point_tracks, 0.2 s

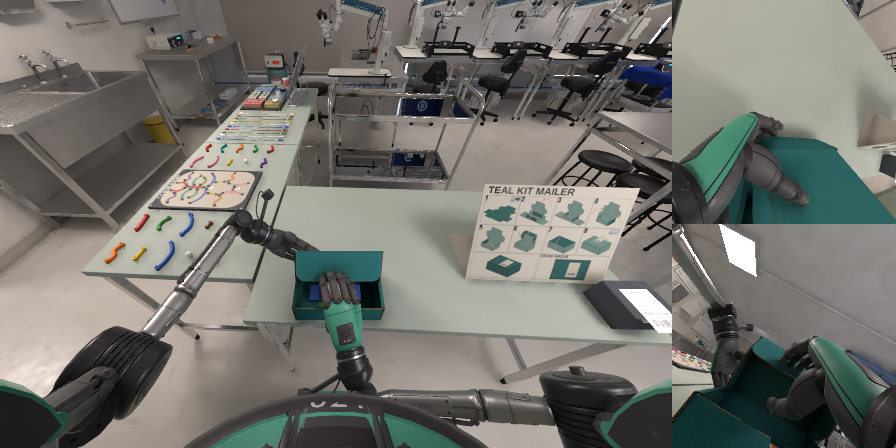R -22 157 538, -24 -43 87, -9 -88 -46, 56, tips 15 11 124, 22 79 125, 4 85 126, -13 83 121, -27 86 109. L -66 82 661, 90 42 -6, 0 -14 -99, 96, tips 16 12 123, 21 -106 124, 4 -106 125, -13 -107 122, -25 -95 106. Base. Head 0 45. Camera 1426, 0 -69 -73
0: (338.4, 330.7, 0.434)
1: (327.6, 299.9, 0.556)
2: (324.2, 276.1, 0.521)
3: (0.015, 0.011, 0.124)
4: (0.022, 0.079, 0.125)
5: (0.004, 0.085, 0.126)
6: (-0.013, 0.083, 0.121)
7: (-0.027, 0.086, 0.109)
10: (276.5, 233.6, 0.668)
11: (310.6, 250.5, 0.603)
12: (314.4, 251.3, 0.718)
13: (0.016, 0.012, 0.123)
14: (0.021, -0.106, 0.124)
15: (0.004, -0.106, 0.125)
16: (-0.013, -0.107, 0.122)
17: (-0.025, -0.095, 0.106)
base: (0.000, 0.000, 0.000)
head: (0.001, 0.787)

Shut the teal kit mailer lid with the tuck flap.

0: (340.4, 331.4, 0.431)
1: (327.5, 304.7, 0.553)
2: (322.9, 280.0, 0.524)
3: (0.015, 0.010, 0.124)
4: (0.021, 0.082, 0.125)
5: (0.004, 0.079, 0.125)
6: (-0.013, 0.082, 0.121)
7: (-0.027, 0.085, 0.109)
10: (276.3, 235.0, 0.665)
11: (310.5, 253.1, 0.602)
12: (314.4, 251.9, 0.718)
13: (0.015, 0.012, 0.123)
14: (0.021, -0.105, 0.124)
16: (-0.013, -0.106, 0.122)
17: (-0.028, -0.093, 0.107)
